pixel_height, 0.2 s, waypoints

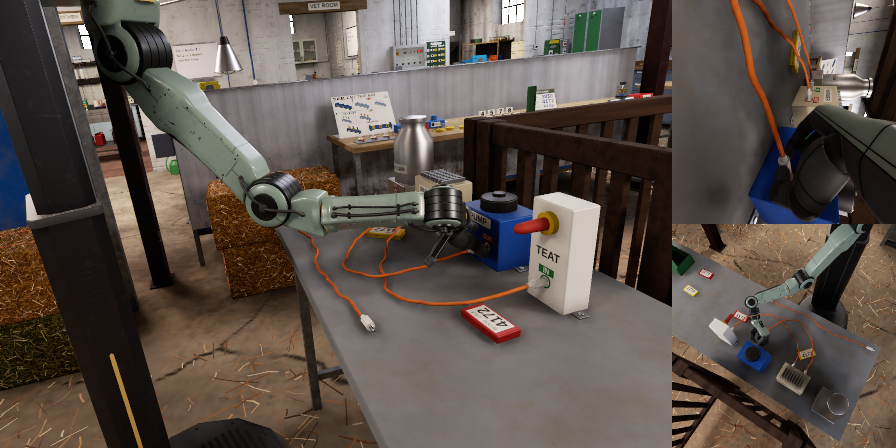R 294 436 938, 72 66 21, -28 0 96, 5, tips 23 39 128, 24 70 131, 8 55 75, -14 52 67. Base. Camera 482, -3 34 94, 100 9 0

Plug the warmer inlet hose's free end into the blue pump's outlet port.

R478249046500500500495t501515493i503486492m500499501r500499501 B500500500
